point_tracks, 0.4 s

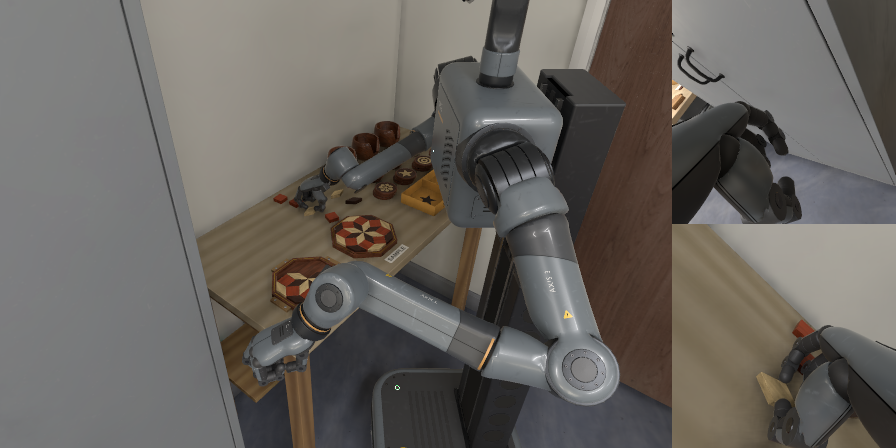R -78 -47 1513, 1 80 60, -85 -31 42, 8, tips 17 28 108, 25 62 109, 6 44 69, -13 40 61. L -101 259 825, 0 81 59, 99 -10 13, 13, tips 17 -26 108, 26 -67 109, 6 -44 74, -13 -40 67. Base. Camera 868, -1 -80 -59
0: (309.1, 175.8, 1.442)
1: (314.2, 209.6, 1.507)
2: (306.8, 206.9, 1.519)
3: (0.017, 0.028, 0.108)
4: (0.025, 0.062, 0.109)
5: (0.006, 0.044, 0.069)
6: (-0.013, 0.040, 0.061)
10: (271.2, 324.2, 0.755)
11: (286.4, 370.2, 0.827)
12: (267.5, 372.8, 0.823)
13: (0.017, -0.026, 0.108)
14: (0.026, -0.067, 0.109)
15: (0.006, -0.044, 0.074)
16: (-0.013, -0.040, 0.067)
base: (0.000, 0.000, 0.000)

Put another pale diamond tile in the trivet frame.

0: (309.0, 173.2, 1.435)
1: (313.0, 206.8, 1.503)
2: (307.8, 205.0, 1.511)
3: (0.018, 0.036, 0.105)
4: (0.025, 0.054, 0.105)
5: (0.006, 0.044, 0.066)
6: (-0.013, 0.041, 0.058)
10: (271.2, 324.2, 0.755)
11: (286.4, 370.2, 0.827)
12: (267.4, 372.8, 0.823)
14: (0.025, -0.067, 0.109)
15: (0.006, -0.044, 0.075)
